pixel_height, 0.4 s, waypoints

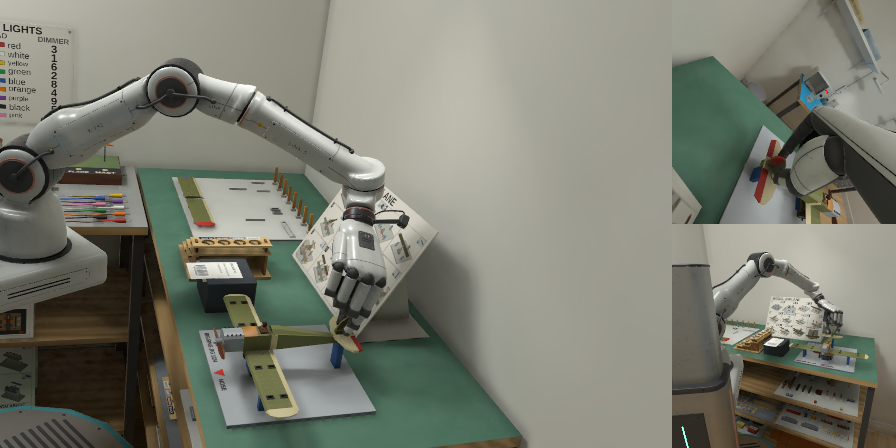R 129 684 1178, -20 97 -16, 25 -10 -96, 5, tips 22 48 177, 22 85 178, 9 62 102, -14 56 92, -31 55 84. Base. Camera 793, 6 38 92, 99 -16 0

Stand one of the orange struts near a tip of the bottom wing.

R349299155501498501501t500500500i500500500m500500503r500501502l500500500 B500500500
